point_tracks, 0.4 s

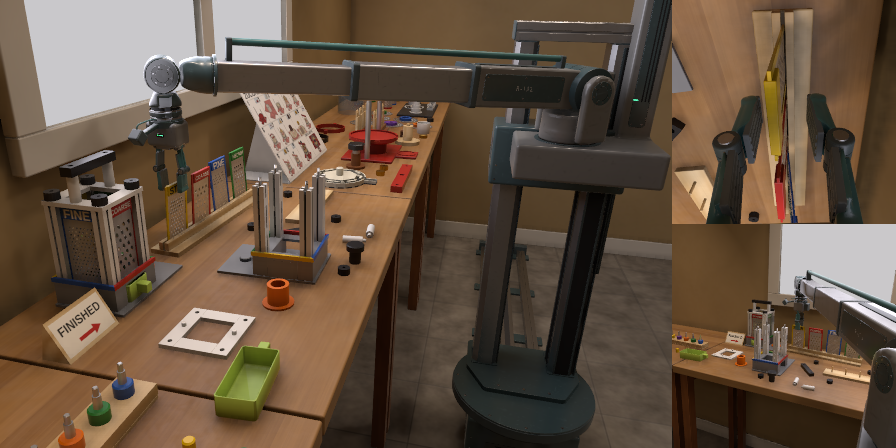R -347 -85 1178, -2 93 37, -95 -13 29, 34. Base. Camera 508, 2 -93 -37
0: (166.4, 126.9, 1.133)
1: (182.9, 184.3, 1.170)
2: (161.0, 181.5, 1.186)
base: (0.000, 0.000, 0.000)

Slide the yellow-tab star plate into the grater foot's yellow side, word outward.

0: (166.4, 126.8, 1.133)
1: (176.0, 183.3, 1.175)
2: (167.8, 182.2, 1.181)
